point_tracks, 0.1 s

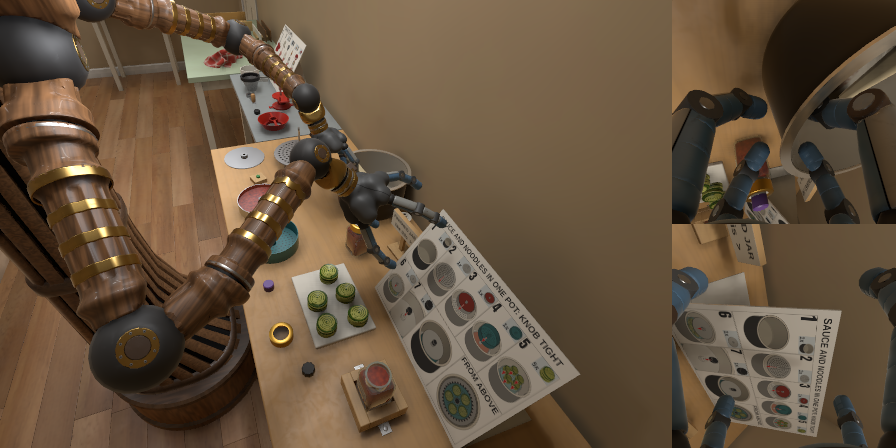R 160 -3 808, 74 43 51, 58 -1 -82, 187, tips 0 -104 179, 103 0 179, 0 103 179, -103 0 179. L 18 -150 1144, 38 77 51, 33 -63 71, 54, tips 0 36 179, 37 0 179, 0 -37 179, -37 0 179. Base. Camera 804, 3 -73 -69
0: (367.4, 197.9, 0.746)
1: (373.2, 222.4, 0.893)
2: (438.5, 220.9, 0.723)
3: (0.000, -0.104, 0.179)
4: (0.103, 0.000, 0.179)
5: (0.000, 0.103, 0.179)
6: (-0.103, 0.000, 0.179)
10: (326.5, 146.4, 1.083)
11: (344.0, 172.4, 1.170)
12: (336.9, 184.2, 1.118)
13: (0.000, 0.036, 0.179)
14: (0.037, 0.000, 0.179)
15: (0.000, -0.037, 0.179)
16: (-0.037, 0.000, 0.179)
base: (0.000, 0.000, 0.000)

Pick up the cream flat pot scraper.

0: (367.3, 197.8, 0.746)
1: (373.1, 222.4, 0.893)
2: (438.4, 220.8, 0.723)
10: (326.4, 146.4, 1.083)
11: (343.5, 172.9, 1.168)
12: (336.9, 183.8, 1.120)
13: (0.000, 0.032, 0.179)
14: (0.034, 0.000, 0.179)
15: (0.000, -0.033, 0.179)
16: (-0.033, 0.000, 0.179)
